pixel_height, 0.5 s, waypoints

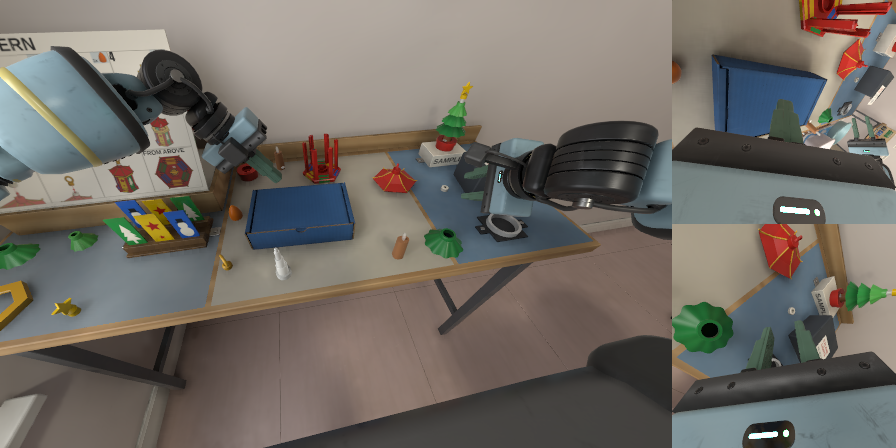R 269 282 355, -3 70 72, 13 -71 69, 30. L -128 281 389, 55 83 10, 81 -56 15, 0. Base. Camera 394, 0 74 67, 100 0 0

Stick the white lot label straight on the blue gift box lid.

R534182109523492487500 L274174113 B500500500
